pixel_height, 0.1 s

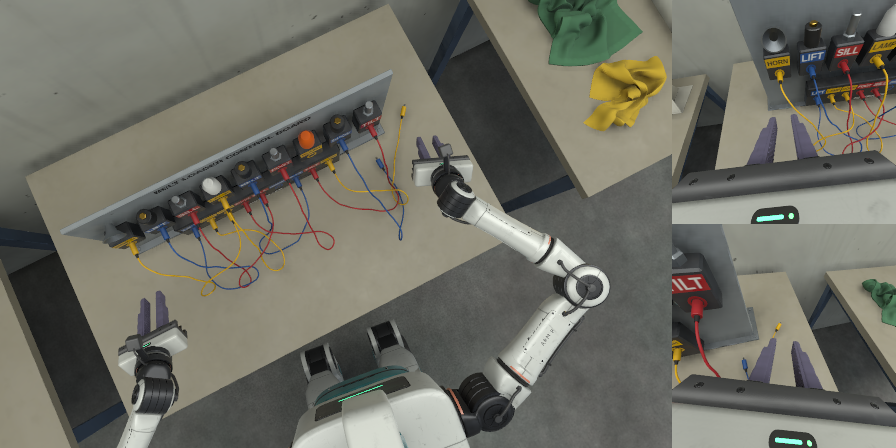R 234 1105 341, -7 71 70, 100 0 9, 29. L -419 1045 -54, -32 70 63, 89 0 46, 26. Base. Camera 1284, 0 99 12, 100 0 0

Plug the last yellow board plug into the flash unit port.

R418134140501507500500 L152300239 B500500500
